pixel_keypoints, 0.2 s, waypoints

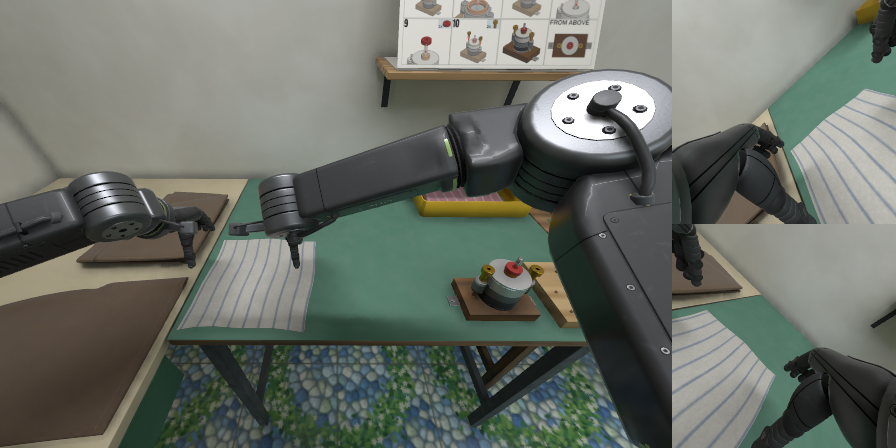R -76 40 511, 0 73 68, -2 -68 73, 81, tips 13 -9 104, 18 88 104, 3 88 105, -11 89 102, -23 85 87. L -274 40 511, 0 73 69, 2 69 -73, 81, tips 13 9 104, 18 -88 104, 3 -88 105, -11 -89 103, -24 -87 86. Base. Head 0 40. Camera 477, 0 -76 -64

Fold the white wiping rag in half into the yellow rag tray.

R456457499460558499464503499t500500500i500499500m500500500r500500500l499503498 L340457499356557499374502499t500500500i500501500m500500500r500500500l500500500 B494517500 E499500
